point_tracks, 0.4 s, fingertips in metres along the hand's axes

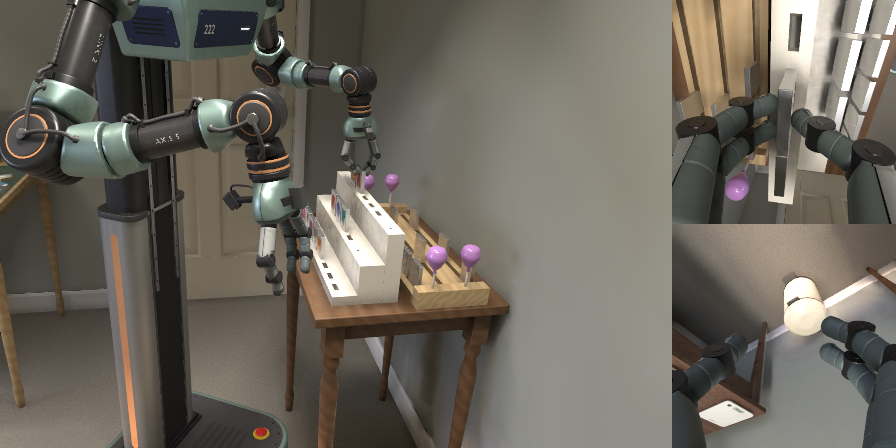R -71 74 795, 14 94 30, 32 -33 89, 56, tips 0 -37 145, 12 36 146, -12 36 146. L 68 -149 1453, 4 91 40, -97 13 -20, 9, tips 0 14 145, 12 -12 147, -12 -12 147. Base. Camera 630, 6 -93 -37
0: (273.2, 195.0, 0.759)
1: (276.3, 283.6, 0.761)
2: (297.0, 262.4, 0.829)
3 thumb: (0.000, -0.037, 0.145)
4 index: (0.012, 0.036, 0.146)
5 middle: (-0.012, 0.036, 0.146)
10: (359.1, 124.6, 1.405)
11: (354.9, 168.9, 1.451)
12: (365.3, 167.7, 1.456)
13 thumb: (0.000, 0.014, 0.145)
14 index: (0.012, -0.012, 0.147)
15 middle: (-0.012, -0.012, 0.147)
base: (0.000, 0.000, 0.000)

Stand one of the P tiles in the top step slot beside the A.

0: (273.4, 195.1, 0.759)
1: (276.4, 283.6, 0.761)
2: (297.2, 262.4, 0.829)
4 index: (0.012, 0.037, 0.146)
5 middle: (-0.012, 0.037, 0.146)
10: (360.9, 116.8, 1.393)
11: (354.9, 161.9, 1.437)
12: (368.8, 160.3, 1.445)
13 thumb: (0.000, 0.019, 0.145)
14 index: (0.012, -0.018, 0.147)
15 middle: (-0.012, -0.018, 0.147)
